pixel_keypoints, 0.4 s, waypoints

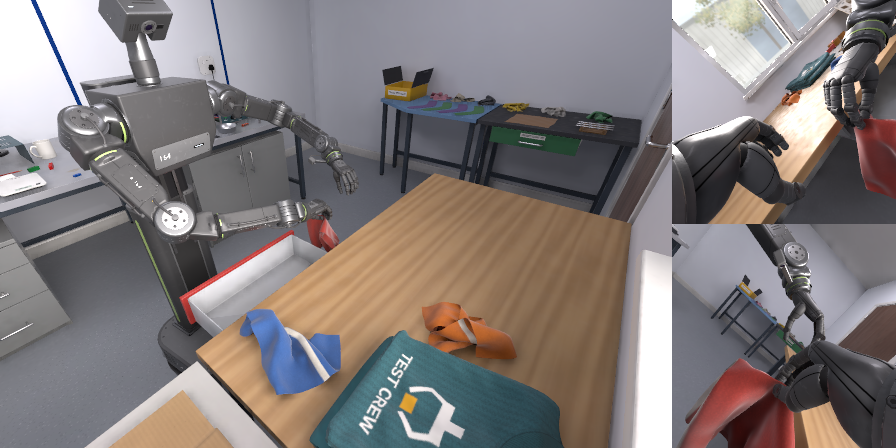R -49 -23 1117, 34 51 79, 54 -80 28, 0, tips 15 38 102, 18 50 105, 3 48 104, -11 44 102, -23 46 92. L 32 -119 1165, 20 95 25, -46 -14 88, 45, tips 12 -11 105, 18 -69 105, 3 -68 105, -11 -69 102, -23 -71 91. Base. Camera 1412, -3 -84 -54

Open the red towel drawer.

R432530431455546444457538440t501513494i499489496m501497499l500500500 L501402500504449496511451504t500500500i500500500m500501500r500501500l500500500 B500500500
